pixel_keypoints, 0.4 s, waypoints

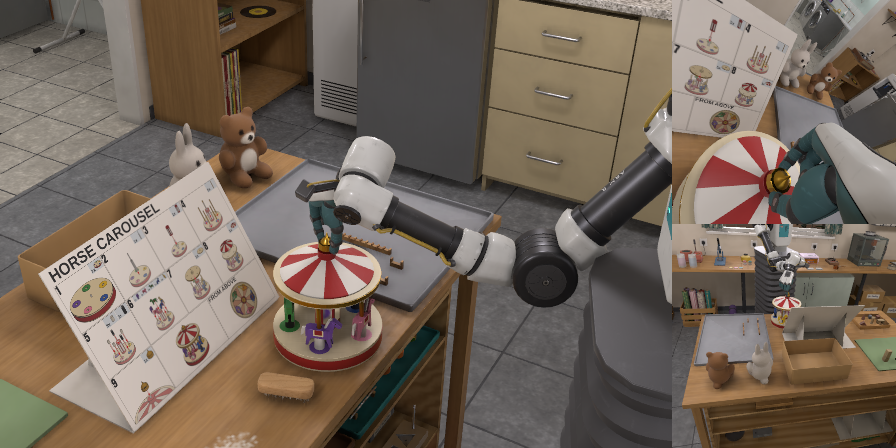R -16 30 1535, 0 85 53, -50 -46 74, 13, tips 13 27 124, 15 66 125, 6 45 63, -10 42 56, -22 41 51. Base. Camera 1860, 0 -84 -54

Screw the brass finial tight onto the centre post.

R490435500493528503488520497t507525491i503478492m500500500r500500500l501499501
